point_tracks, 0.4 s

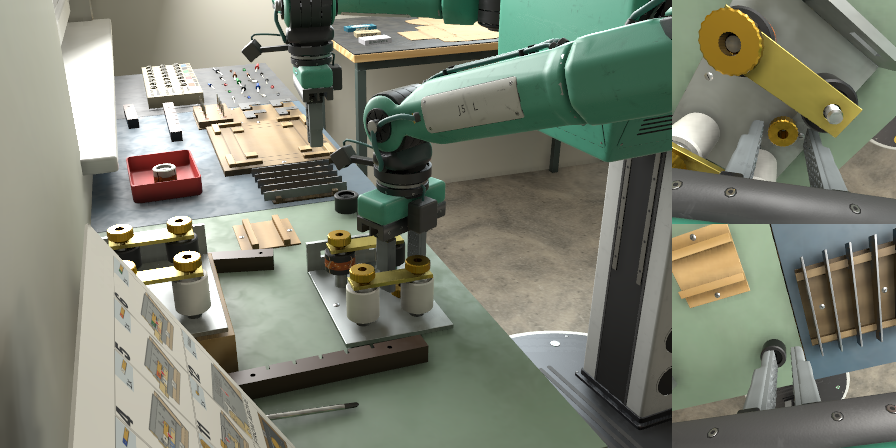R -34 -140 1216, 4 91 41, -18 -40 90, 15. L 84 65 971, 3 91 41, 75 -29 59, 40. Base. Camera 504, -3 -91 -42
0: (310.5, 61.8, 1.166)
1: (315.9, 139.3, 1.200)
2: (312.6, 133.0, 1.231)
10: (401.4, 187.1, 0.921)
11: (416.5, 266.2, 0.988)
12: (383.9, 281.7, 0.953)
base: (0.000, 0.000, 0.000)

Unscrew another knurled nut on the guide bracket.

0: (310.6, 61.6, 1.166)
1: (316.0, 139.2, 1.200)
2: (312.7, 132.8, 1.231)
10: (398.6, 126.4, 0.890)
11: (417.3, 213.9, 0.953)
12: (377.1, 224.4, 0.927)
